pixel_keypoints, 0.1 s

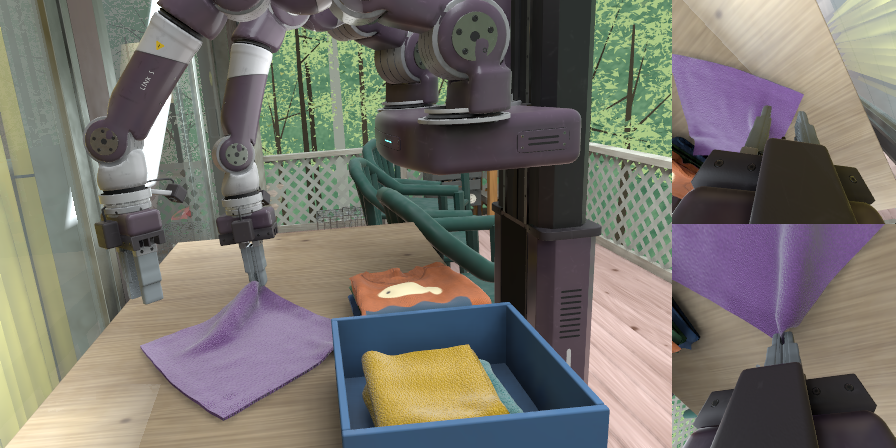R -139 98 926, 16 97 19, -99 15 8, 4. L -284 100 768, 11 97 21, -71 -7 70, 36. Base. Camera 373, -8 -96 -26

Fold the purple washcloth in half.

R409484495426580496416582495 L294481500 B500496500
